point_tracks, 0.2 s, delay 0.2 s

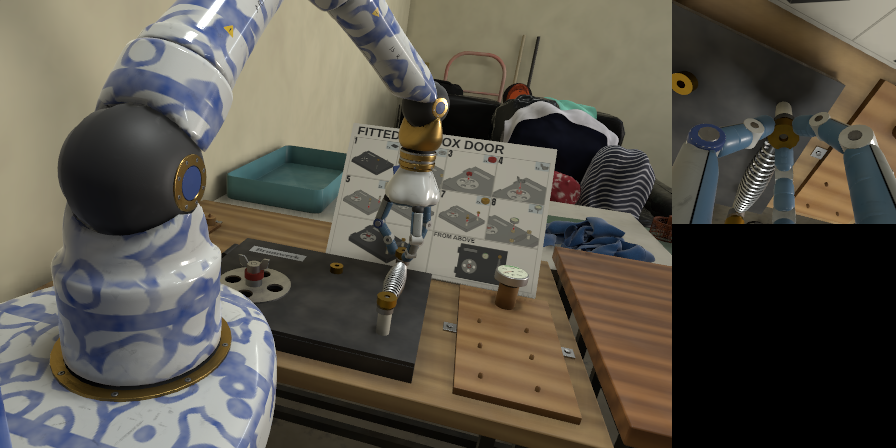R 120 45 845, -8 93 36, 93 20 -31, 20, tips 0 -18 146, 15 8 145, -17 10 146. Camera 414, 9 -93 -35
0: (412.5, 183.1, 0.802)
1: (391.9, 245.8, 0.851)
2: (414.1, 250.8, 0.839)
3: (0.000, -0.018, 0.146)
4: (0.015, 0.008, 0.145)
5: (-0.017, 0.010, 0.146)

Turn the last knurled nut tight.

0: (412.7, 183.2, 0.800)
1: (400.2, 245.6, 0.854)
2: (406.2, 251.6, 0.832)
3: (0.000, 0.007, 0.131)
4: (-0.017, -0.002, 0.123)
5: (0.012, -0.012, 0.123)
